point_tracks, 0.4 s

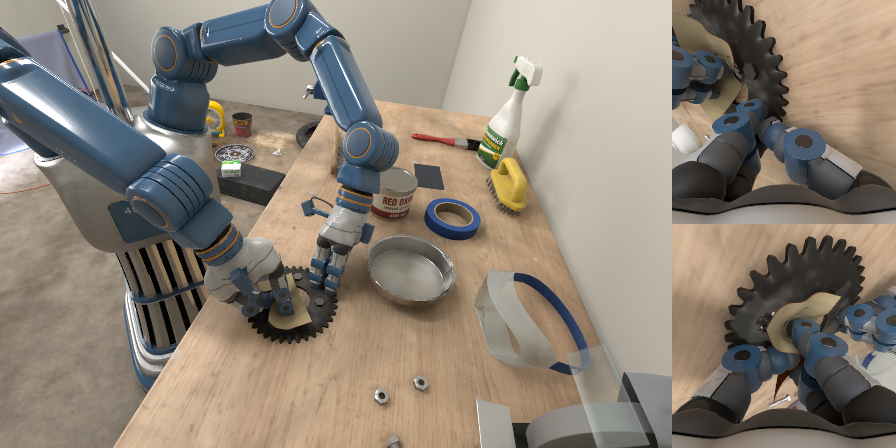R -97 119 507, 45 72 54, 84 -55 4, 0, tips 0 2 104, 18 11 121, -18 12 121. L -8 83 568, -29 94 18, 36 -7 93, 0, tips 0 -11 105, 12 -25 125, -16 -25 125. Camera 447, 7 -76 -65
0: (223.1, 247.5, 0.443)
1: (266.7, 303.9, 0.507)
2: (277.6, 296.7, 0.508)
3: (0.000, 0.002, 0.104)
4: (0.018, 0.011, 0.121)
5: (-0.018, 0.012, 0.121)
10: (351.6, 204.9, 0.546)
11: (332.7, 269.9, 0.578)
12: (328.4, 272.3, 0.559)
13: (0.000, -0.011, 0.105)
14: (0.012, -0.025, 0.125)
15: (-0.016, -0.025, 0.125)

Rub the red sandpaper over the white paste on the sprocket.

0: (224.5, 245.8, 0.432)
1: (268.1, 304.0, 0.497)
2: (279.4, 296.6, 0.497)
3: (0.000, 0.005, 0.101)
4: (0.017, 0.005, 0.118)
5: (-0.013, 0.002, 0.116)
10: (351.2, 210.4, 0.552)
11: (332.7, 273.6, 0.587)
12: (328.4, 276.4, 0.569)
13: (0.000, -0.012, 0.106)
14: (0.011, -0.013, 0.121)
15: (-0.015, -0.016, 0.123)
